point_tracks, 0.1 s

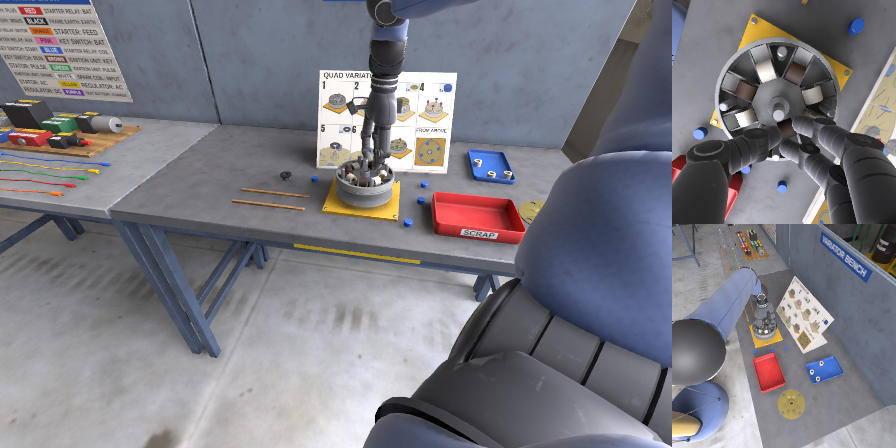R 105 -172 794, -2 76 65, -20 -64 74, 4, tips 0 -14 176, 15 19 178, -15 6 176. Base. Head -43 39. Camera 483, 0 -78 -63
0: (379.6, 113.3, 0.715)
1: (375.7, 160.5, 0.785)
2: (373.0, 156.1, 0.803)
3: (0.000, -0.014, 0.176)
4: (0.015, 0.019, 0.178)
5: (-0.015, 0.006, 0.176)
base: (0.000, 0.000, 0.000)
head: (-0.748, 0.678)

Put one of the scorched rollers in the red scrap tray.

0: (379.9, 107.8, 0.707)
1: (375.7, 155.6, 0.778)
2: (373.4, 152.1, 0.793)
3: (0.000, -0.010, 0.174)
4: (0.015, 0.010, 0.176)
5: (-0.015, 0.005, 0.176)
